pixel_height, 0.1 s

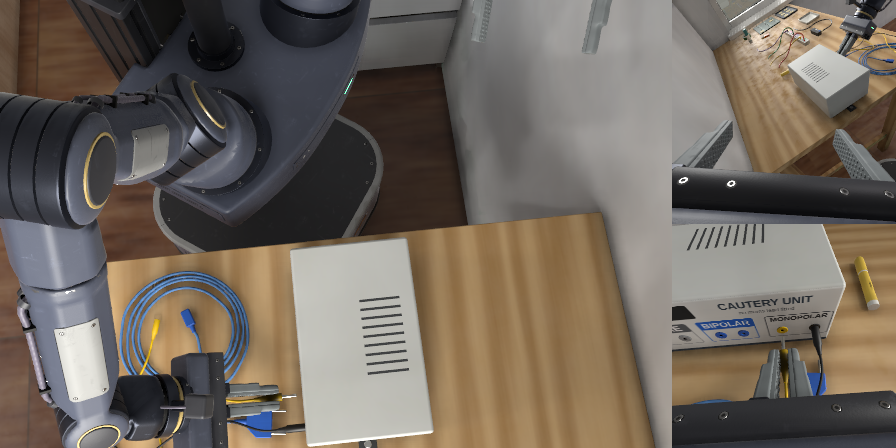R -87 869 29, 76 64 8, 10 0 -99, 8. L 208 623 392, -13 51 -85, -82 42 38, 110. Camera 922, 0 96 28, 100 0 0

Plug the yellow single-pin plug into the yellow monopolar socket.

R270397054500500500492 L532035299500500500500
